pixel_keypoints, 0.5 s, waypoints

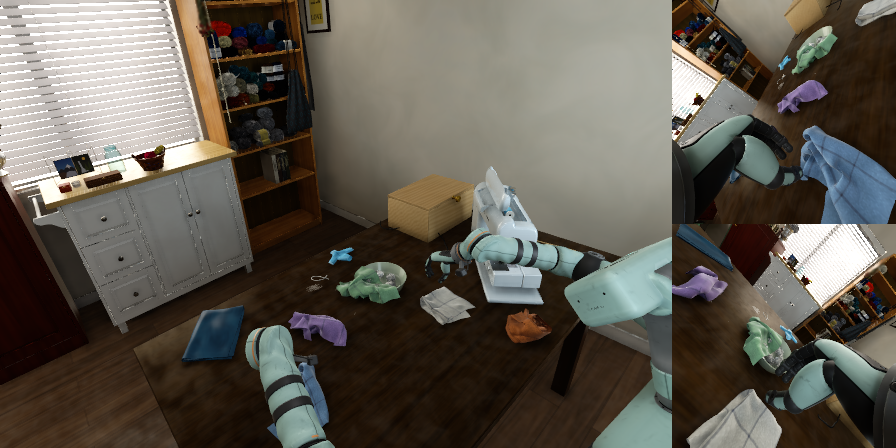R 302 160 1125, -4 81 58, -68 -45 59, 22, tips 13 22 104, 18 57 106, 3 57 105. L -109 342 874, 9 87 48, 12 47 -88, 20, tips 13 -23 104, 17 -56 105, 3 -55 105. Base. Camera 845, -8 -88 -47

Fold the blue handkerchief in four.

R606531500604584497591571502t500500500i500501500m500500500 L407685477420747486412725486t500500500i500500500m500499499 B500500500
